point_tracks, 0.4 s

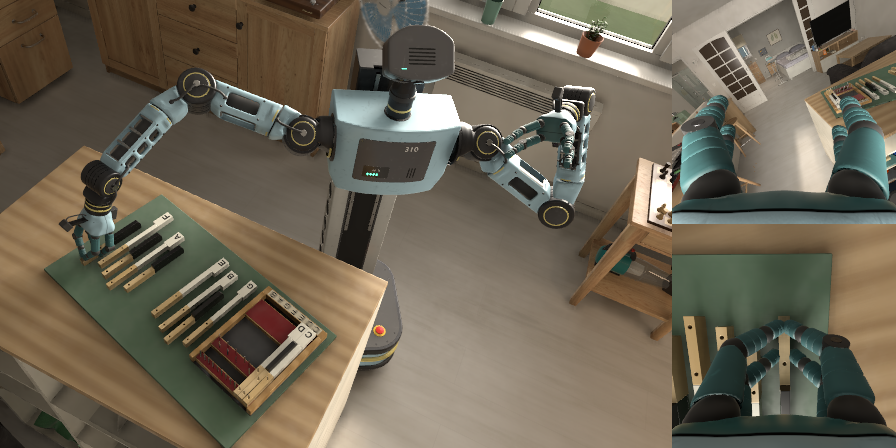R -611 70 1353, -34 79 51, -77 -55 34, 0, tips 19 -6 130, 19 6 131, -19 12 131, -19 -11 130. L 438 -158 1176, -61 61 -50, -74 -23 63, 112, tips 19 66 131, 19 -66 131, -19 -66 131, -19 66 131. Base. Camera 1184, 12 -64 -76
0: (96.0, 212.8, 1.291)
1: (93.2, 253.3, 1.350)
2: (88.3, 248.8, 1.356)
3: (0.019, -0.006, 0.130)
4: (0.019, 0.006, 0.131)
5: (-0.019, 0.012, 0.131)
6: (-0.019, -0.011, 0.130)
10: (558.6, 121.7, 1.236)
11: (507.8, 146.2, 1.217)
12: (567.1, 154.9, 1.135)
13: (0.019, 0.066, 0.131)
14: (0.019, -0.066, 0.131)
15: (-0.019, -0.066, 0.131)
16: (-0.019, 0.066, 0.131)
base: (0.000, 0.000, 0.000)

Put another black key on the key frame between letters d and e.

0: (92.5, 202.7, 1.261)
1: (89.7, 244.7, 1.319)
2: (84.7, 240.1, 1.326)
3: (0.019, 0.009, 0.122)
4: (0.019, -0.016, 0.118)
5: (-0.019, -0.012, 0.119)
6: (-0.019, 0.012, 0.118)
10: (558.5, 121.8, 1.236)
11: (507.7, 146.2, 1.217)
12: (567.1, 154.9, 1.135)
